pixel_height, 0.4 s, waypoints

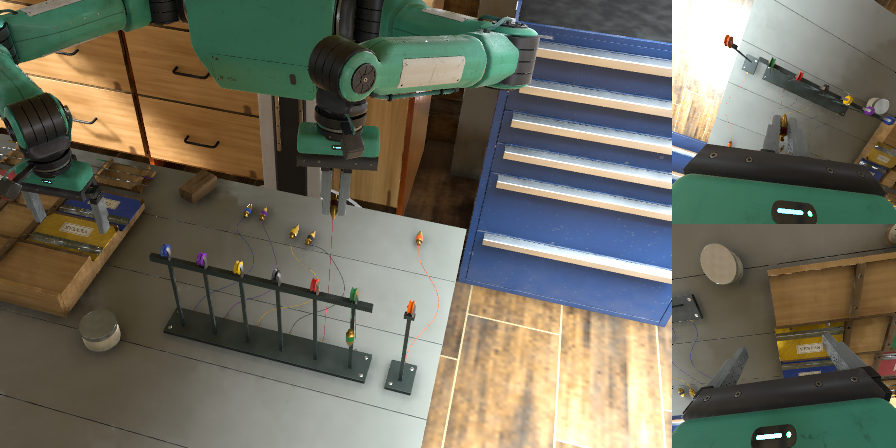R -445 818 853, 0 100 0, -98 0 22, 110. L 10 665 732, -4 98 -18, -100 -4 3, 12. Camera 957, 1 69 72, 100 -2 0

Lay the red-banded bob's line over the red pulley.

R070218139500500500500 L314234302491527496488
